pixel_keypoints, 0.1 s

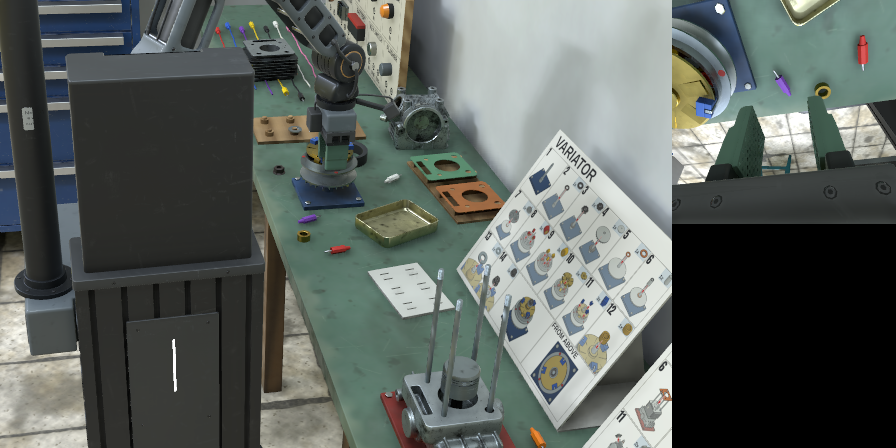R -7 -122 1822, -6 86 50, 25 50 -83, 40. Base. Camera 946, 6 -86 -50

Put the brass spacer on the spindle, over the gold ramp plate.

R487345495479425495487448495 B500500500
